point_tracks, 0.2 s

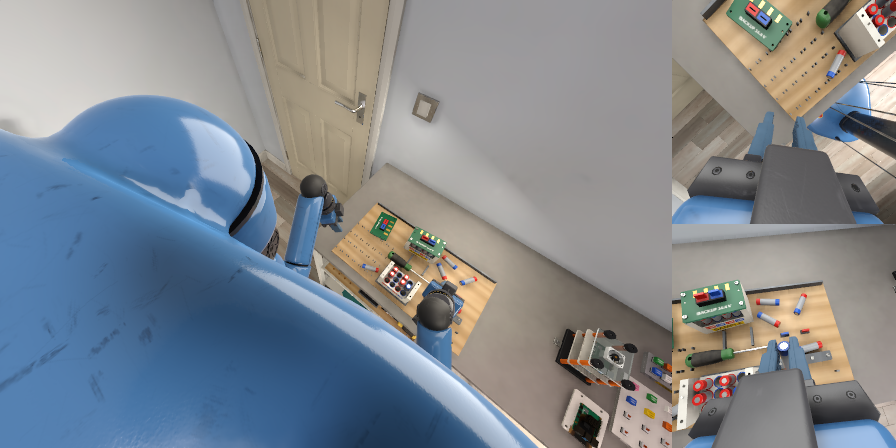R 354 204 712, 55 -3 83, 72 52 -46, 17. L 8 3 817, 32 47 82, -6 88 -48, 30. Base. Camera 874, 0 -48 -88
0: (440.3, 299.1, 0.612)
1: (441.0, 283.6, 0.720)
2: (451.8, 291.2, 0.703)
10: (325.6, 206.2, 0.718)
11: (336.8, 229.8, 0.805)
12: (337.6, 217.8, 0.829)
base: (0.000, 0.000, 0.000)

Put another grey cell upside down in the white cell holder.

0: (422.1, 299.4, 0.622)
1: (427.3, 275.8, 0.720)
2: (433.2, 279.3, 0.713)
10: (325.6, 206.2, 0.718)
11: (336.9, 229.7, 0.805)
12: (337.6, 217.8, 0.829)
